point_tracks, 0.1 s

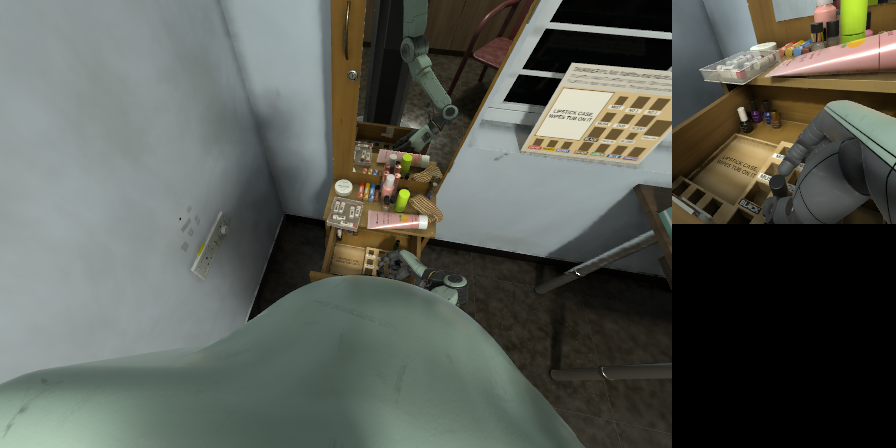R 173 167 987, -71 37 60, -2 -86 51, 14, tips 20 32 149, 20 80 150, 8 51 88, -13 48 79. Base. Camera 1005, 0 -51 -86
0: (411.2, 258.9, 0.916)
1: (382.8, 273.0, 0.978)
2: (381.8, 264.2, 0.996)
3: (0.020, 0.032, 0.149)
4: (0.020, 0.080, 0.150)
5: (0.008, 0.051, 0.088)
6: (-0.013, 0.048, 0.079)
base: (0.000, 0.000, 0.000)

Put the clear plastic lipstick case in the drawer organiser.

0: (414.6, 256.9, 0.903)
1: (385.7, 271.3, 0.966)
2: (384.6, 262.3, 0.984)
5: (0.008, 0.052, 0.089)
